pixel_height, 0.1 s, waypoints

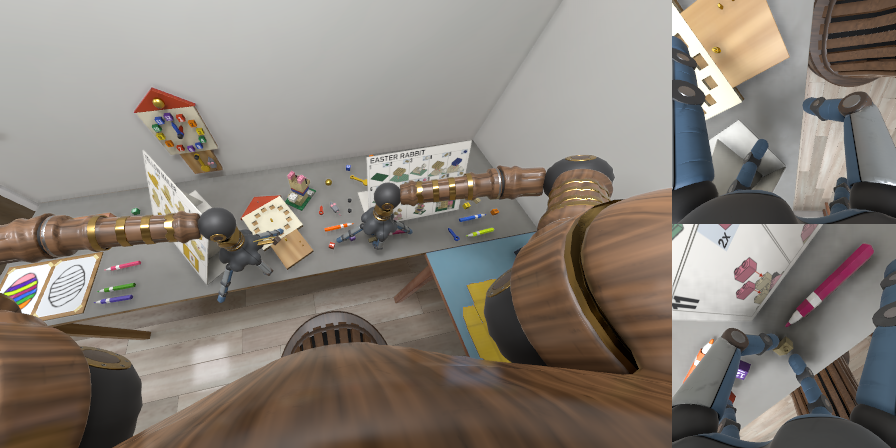R 156 828 404, 0 100 0, 13 0 -99, 28, tips 0 -24 179, 146 0 157, 0 24 179, -143 0 160. L -284 754 266, 0 100 0, 84 0 -55, 80, tips 0 49 179, 143 0 160, 0 -50 179, -146 0 158. Base. Camera 857, 0 87 49, 100 0 0

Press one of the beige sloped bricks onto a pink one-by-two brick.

R373237021500500500500t500500500i500500500m500500499r496500496 L254263103500500500499t500499499i504500496m500500499 B500500500
